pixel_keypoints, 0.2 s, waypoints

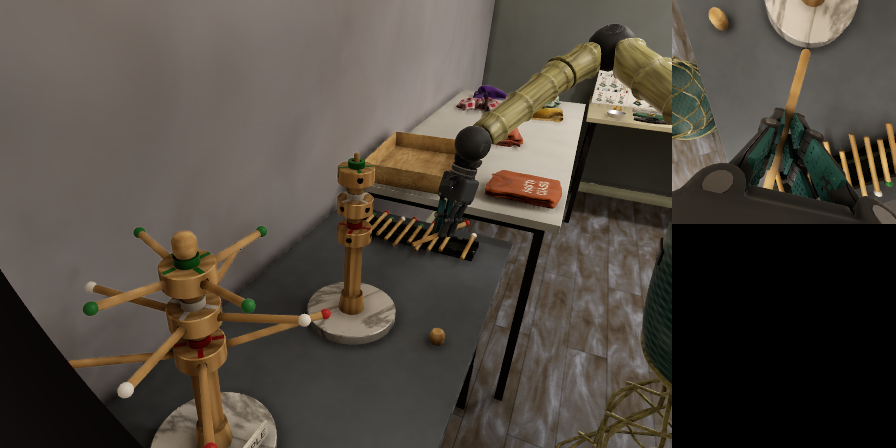R 284 13 1253, -23 91 34, -53 -41 75, 10. Camera 756, 2 -88 -47

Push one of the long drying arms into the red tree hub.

R618439449605507457600502453
